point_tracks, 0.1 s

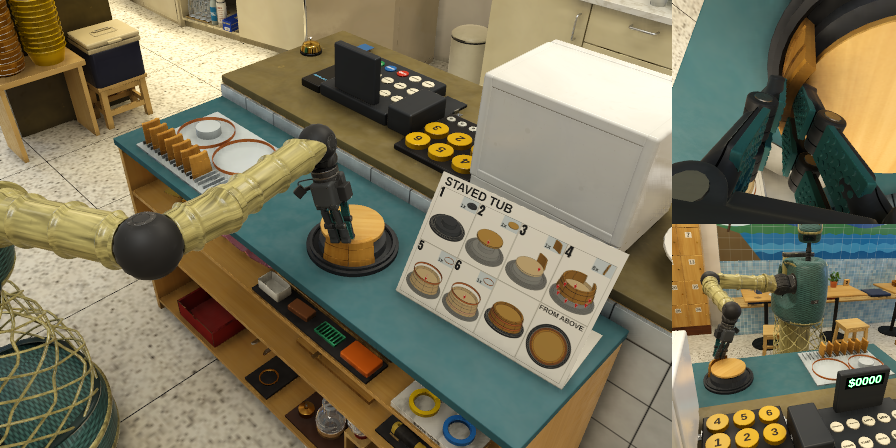R 13 24 1497, 24 88 41, 42 -47 77, 10. Camera 1052, 0 -78 -62
0: (328.3, 187.4, 1.448)
1: (338.0, 236.3, 1.485)
2: (343.1, 230.2, 1.508)

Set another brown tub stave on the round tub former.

0: (328.8, 189.2, 1.450)
1: (337.4, 239.6, 1.481)
2: (345.3, 230.5, 1.515)
